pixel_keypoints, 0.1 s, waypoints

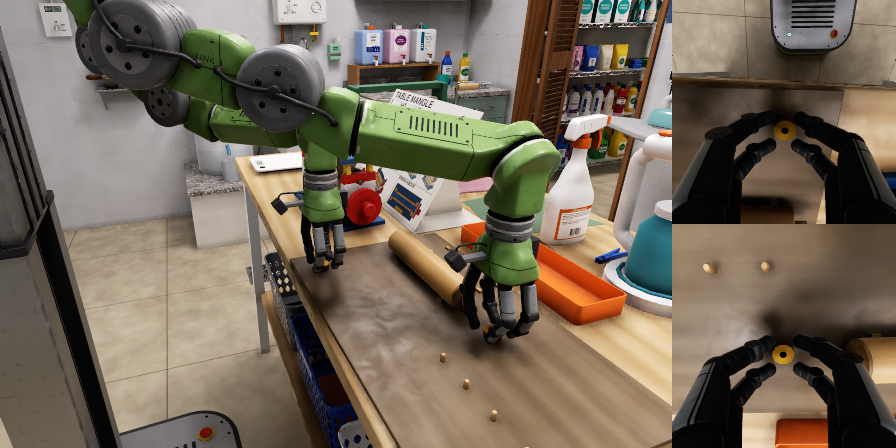R 232 149 670, 1 91 41, -35 -38 86, 20, tips 18 -18 147, 18 18 147, -18 18 147, -18 -18 147. L -25 68 865, 1 91 40, -35 -37 86, 20, tips 18 18 147, 18 -18 147, -18 -17 147, -18 17 147. Base. Camera 443, -1 -91 -40

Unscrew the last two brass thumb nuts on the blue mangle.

R666509491665633489646609495t500500500i500500500m500500500r500499500 L484439494482522497489537491t500500500i500500500m500499500r500501500 B500500500
